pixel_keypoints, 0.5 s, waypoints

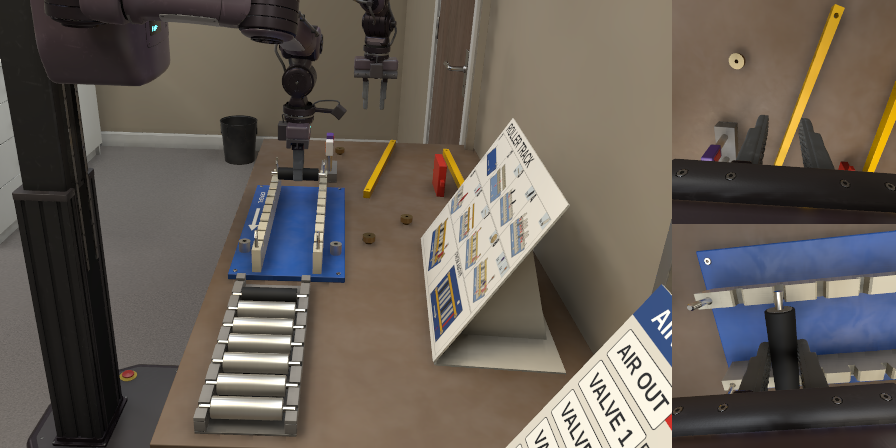R -83 -114 1455, -3 91 42, -1 42 -91, 27. L 100 -316 1728, -3 91 41, 100 3 0, 32. Base. Camera 573, 3 -91 -42

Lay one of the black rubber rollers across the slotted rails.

R462349501463424493462429510 L539252500546321500527320500 B500500500
